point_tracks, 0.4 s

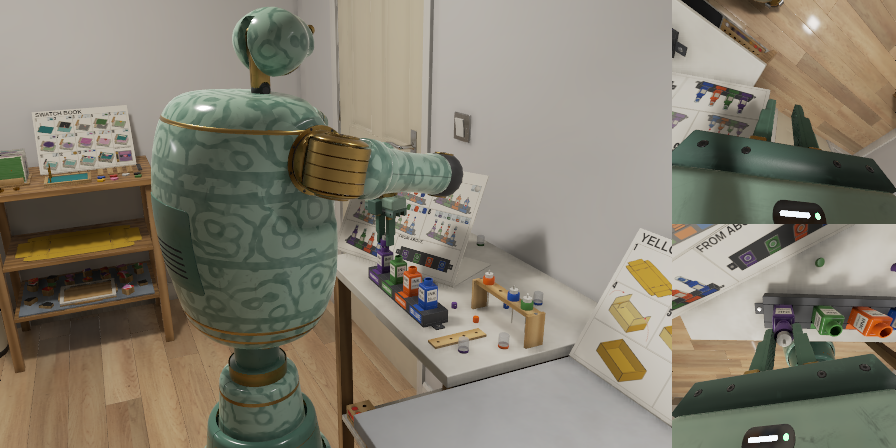R 128 40 1605, 3 95 31, 59 23 -77, 25. L -61 -88 1805, 3 95 32, -70 -21 69, 24. Base. Camera 691, -3 -94 -33
0: (384.2, 193.6, 1.568)
1: (378.9, 236.3, 1.623)
2: (390.3, 240.7, 1.588)
10: (312.2, 152.2, 1.767)
11: (309.0, 191.5, 1.820)
12: (319.2, 194.2, 1.790)
base: (0.000, 0.000, 0.000)

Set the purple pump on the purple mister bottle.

0: (384.2, 195.1, 1.569)
1: (380.2, 238.2, 1.620)
2: (389.1, 241.6, 1.593)
10: (312.2, 152.3, 1.767)
11: (309.0, 191.6, 1.820)
12: (319.2, 194.2, 1.790)
